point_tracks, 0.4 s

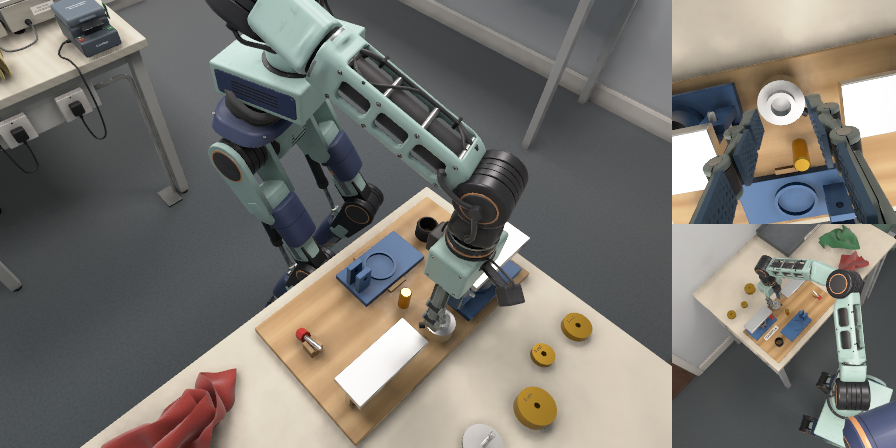R 169 131 764, 0 61 79, -70 56 -43, 44. Camera 777, 0 -61 -79
0: (459.1, 265.8, 0.668)
1: (455.5, 294.3, 0.777)
2: (430.6, 320.4, 0.750)

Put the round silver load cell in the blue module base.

0: (455.9, 274.2, 0.689)
1: (446.6, 309.0, 0.789)
2: (437.5, 318.7, 0.779)
